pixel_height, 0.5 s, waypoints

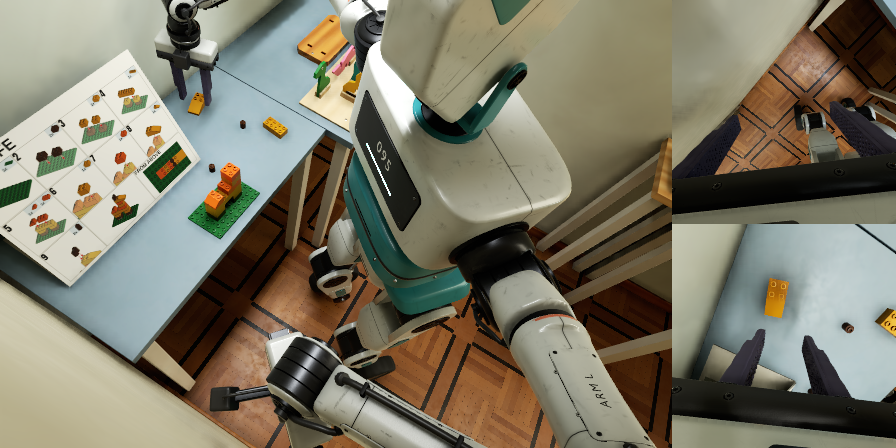R -233 838 795, 0 100 -3, 98 0 -18, 53. L 38 692 62, 0 100 0, -33 0 94, 128. Base. Camera 927, 14 87 47, 99 -16 0

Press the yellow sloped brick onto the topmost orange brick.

R196089045503507500500 L289400235 B500500500
